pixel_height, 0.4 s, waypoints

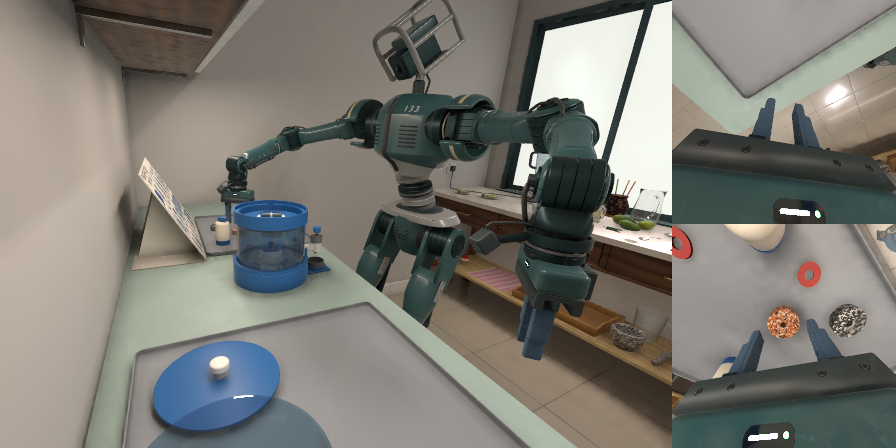R -345 355 1167, -1 100 0, -99 -1 14, 61. L 271 255 368, 0 100 0, 31 0 95, 25. Base. Camera 407, 2 28 96, 100 -6 0

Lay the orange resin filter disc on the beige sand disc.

R237223043500500499500 B500500500
